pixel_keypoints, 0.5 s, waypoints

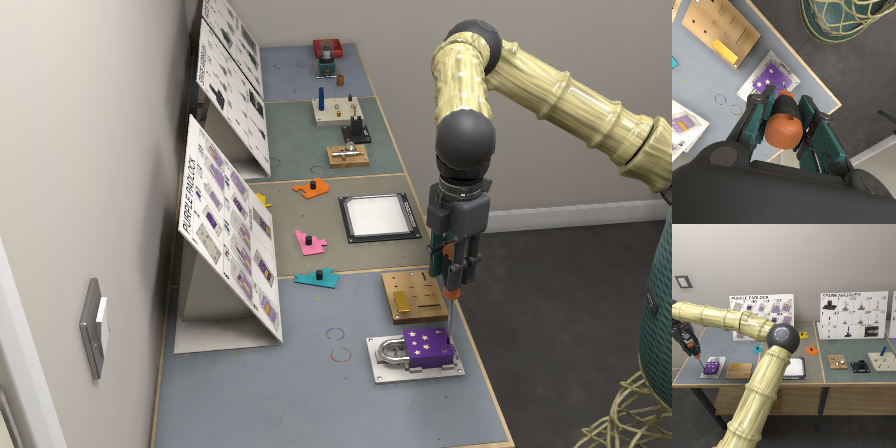R 184 71 1182, 1 82 57, 56 47 -69, 31. Base. Camera 930, -1 -83 -56

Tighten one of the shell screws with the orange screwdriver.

R618478502603563499620583505 B500500500
